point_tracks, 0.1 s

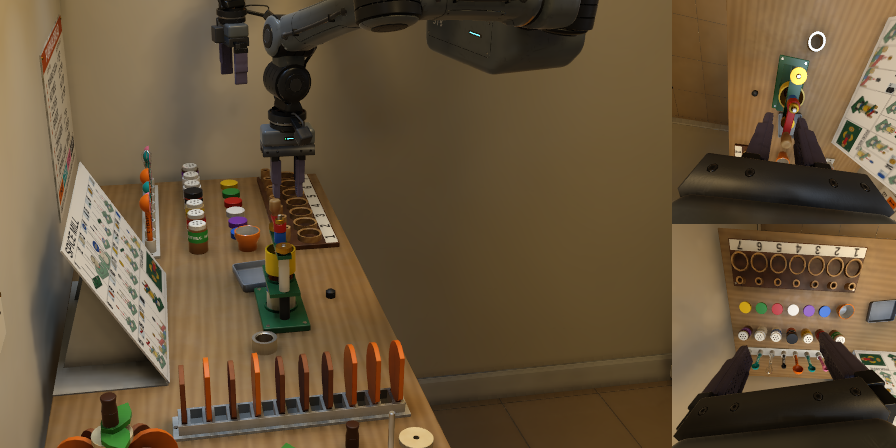R -240 -353 2123, -1 92 40, 41 37 -83, 94. L -90 -65 1687, -2 92 40, -98 6 -18, 31. Base. Camera 868, 1 -92 -40
0: (231.0, 21.5, 2.075)
1: (225.2, 67.4, 2.170)
2: (240.7, 78.5, 2.075)
10: (286.3, 126.8, 1.639)
11: (273.1, 189.1, 1.683)
12: (300.1, 187.6, 1.692)
base: (0.000, 0.000, 0.000)

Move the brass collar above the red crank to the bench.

0: (231.3, 21.5, 2.075)
1: (225.5, 67.5, 2.170)
2: (241.0, 78.5, 2.076)
10: (279.1, 139.7, 1.639)
11: (266.1, 201.7, 1.683)
12: (293.2, 200.2, 1.692)
